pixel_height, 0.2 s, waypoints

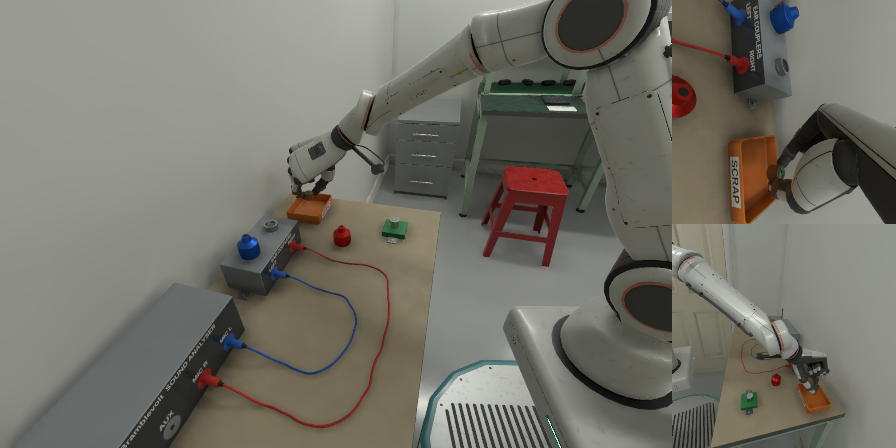R -105 451 772, -20 84 50, -92 0 -38, 7, tips 22 46 176, 22 86 178, 10 64 89, -15 61 80, -31 59 72. Base. Camera 521, -4 59 80, 100 6 0

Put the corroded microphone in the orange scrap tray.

R308198046500500500493t502512497i502489496m500500500r500500500l501500501 B500500500
